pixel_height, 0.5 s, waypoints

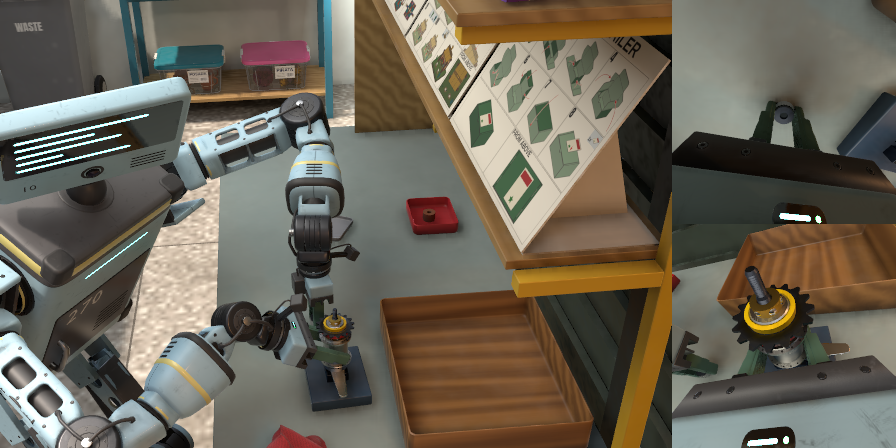R -10 980 1137, 83 50 24, 27 1 -96, 44. L -55 1047 1311, 0 100 0, 27 0 -96, 24. Base. Camera 1062, -1 53 85, 100 1 0

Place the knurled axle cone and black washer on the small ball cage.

R337349078500500500526 L315315021500500500494
